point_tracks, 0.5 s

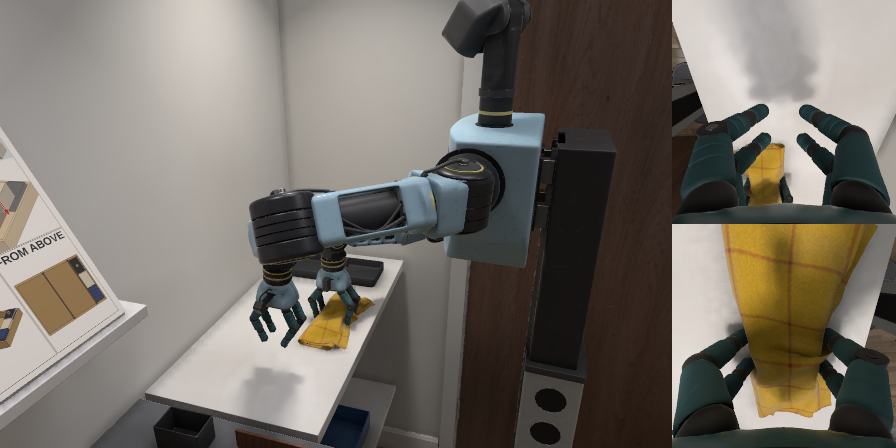R -4 233 1277, 3 93 37, 92 12 -37, 69, tips 18 -41 131, 19 44 131, -19 43 131, -19 -42 131. L -124 236 1054, -4 92 39, -94 -17 31, 31, tips 18 23 131, 19 -24 131, -19 -23 131, -19 23 131. Base. Camera 702, -3 -93 -37
0: (332.3, 271.1, 1.233)
1: (318.2, 309.3, 1.293)
2: (349.5, 315.6, 1.260)
3: (0.018, -0.041, 0.131)
4: (0.019, 0.044, 0.131)
5: (-0.019, 0.043, 0.131)
6: (-0.019, -0.042, 0.131)
10: (276.8, 284.0, 1.007)
11: (266.6, 330.0, 1.062)
12: (287.8, 335.6, 1.046)
13: (0.018, 0.023, 0.131)
14: (0.019, -0.024, 0.131)
15: (-0.019, -0.023, 0.131)
16: (-0.019, 0.023, 0.131)
base: (0.000, 0.000, 0.000)

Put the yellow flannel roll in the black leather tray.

0: (332.5, 271.5, 1.233)
1: (323.4, 310.6, 1.288)
2: (344.3, 314.9, 1.266)
3: (0.018, -0.024, 0.129)
4: (0.019, 0.023, 0.129)
5: (-0.019, 0.022, 0.129)
6: (-0.019, -0.020, 0.129)
10: (276.7, 284.1, 1.007)
11: (266.5, 330.1, 1.061)
12: (287.8, 335.7, 1.046)
13: (0.018, 0.024, 0.131)
15: (-0.019, -0.023, 0.132)
16: (-0.019, 0.023, 0.132)
